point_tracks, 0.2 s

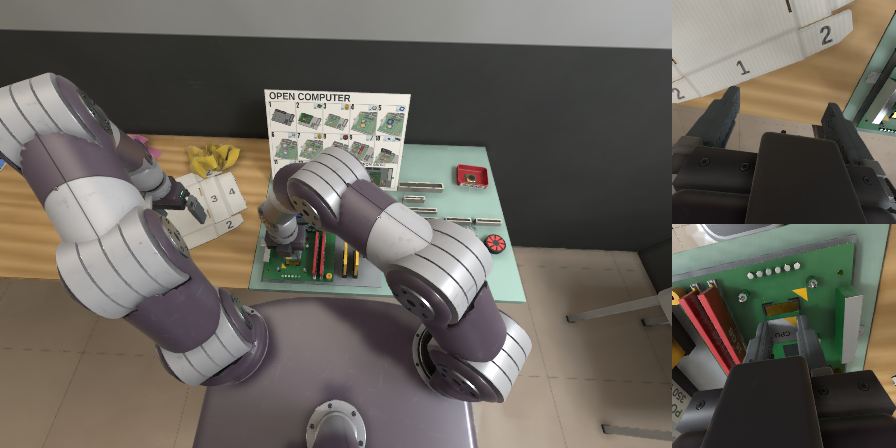R -125 81 819, 1 49 87, -100 -5 4, 30. L -401 -20 758, 0 48 88, 100 5 -2, 94. Base. Camera 807, 0 -48 -88
0: (283.7, 232.3, 0.714)
1: (299.4, 252.4, 0.818)
2: (281.9, 251.5, 0.820)
10: (156.5, 188.6, 0.652)
11: (202.8, 216.5, 0.756)
12: (159.5, 214.4, 0.759)
base: (0.000, 0.000, 0.000)

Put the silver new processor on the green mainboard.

0: (284.1, 233.4, 0.718)
1: (294.4, 252.9, 0.822)
2: (287.4, 252.6, 0.823)
10: (156.4, 188.7, 0.652)
11: (202.7, 216.5, 0.756)
12: (159.5, 214.4, 0.759)
